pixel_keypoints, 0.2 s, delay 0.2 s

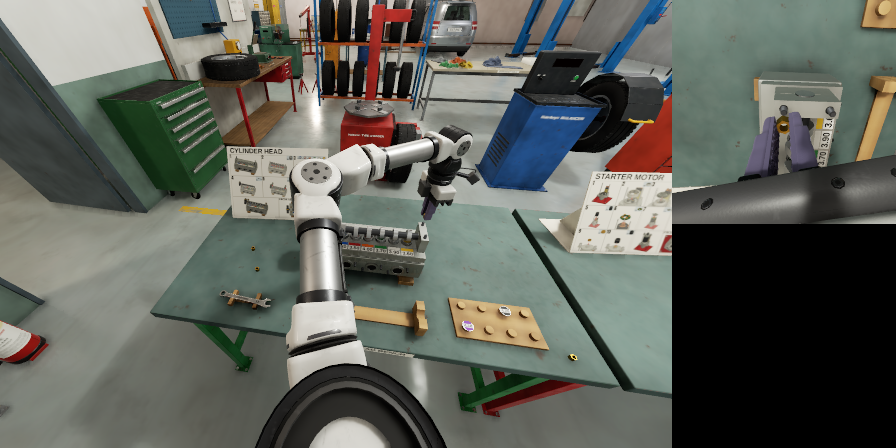R 277 -31 686, 0 73 68, 12 68 -72, 12. Base. Camera 1475, 0 -72 -69

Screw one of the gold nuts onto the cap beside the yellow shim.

R599439515586486507589492520 B500500500
